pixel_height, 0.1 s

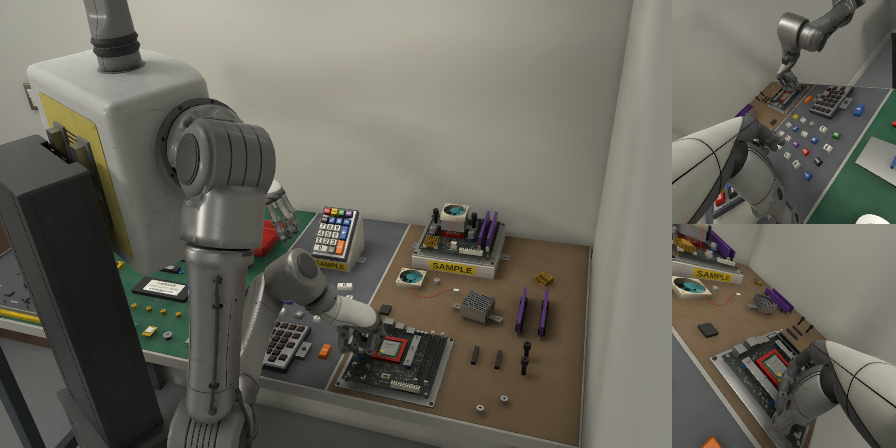R -10 844 936, 2 100 1, 100 -2 -6, 0, tips 18 38 122, 22 61 124, 7 48 68, -11 47 60. L -216 747 1274, 1 100 0, -76 0 65, 104, tips 9 10 133, 25 -112 135, 7 -113 135, -11 -113 131. Base. Camera 880, -4 51 86, 100 7 0

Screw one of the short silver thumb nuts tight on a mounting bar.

R360350036498554500499t501510497i499490495m500500500r500499500 L266226133 B500500500
